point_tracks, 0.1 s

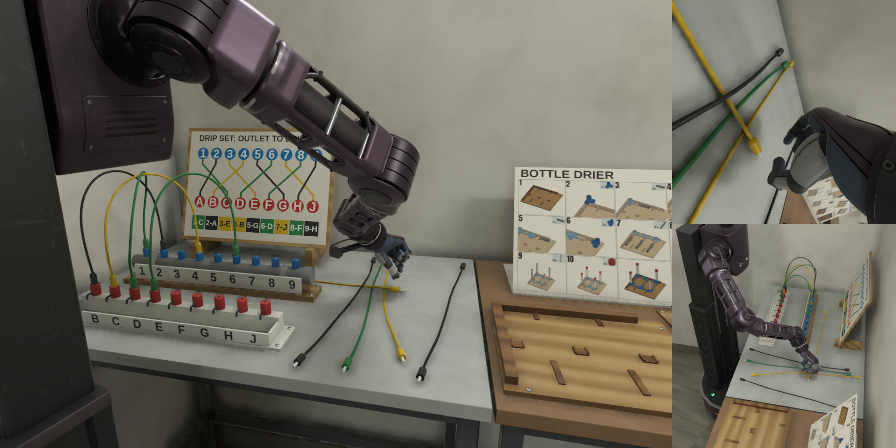R 147 116 981, 54 84 6, 31 -26 91, 11, tips 15 23 91, 15 57 92, 5 37 62, -9 34 55, -18 33 50. Base. Camera 420, -1 -96 -27
0: (371.8, 229.6, 0.975)
1: (399.1, 276.9, 0.967)
2: (401.5, 271.8, 0.996)
3: (0.015, 0.023, 0.091)
4: (0.015, 0.057, 0.092)
5: (0.005, 0.037, 0.062)
6: (-0.009, 0.034, 0.055)
7: (-0.018, 0.033, 0.050)
base: (0.000, 0.000, 0.000)

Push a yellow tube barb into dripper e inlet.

0: (370.7, 239.3, 0.981)
1: (395.4, 287.4, 0.976)
2: (397.8, 282.1, 1.004)
3: (0.015, 0.022, 0.090)
4: (0.015, 0.057, 0.091)
5: (0.005, 0.036, 0.061)
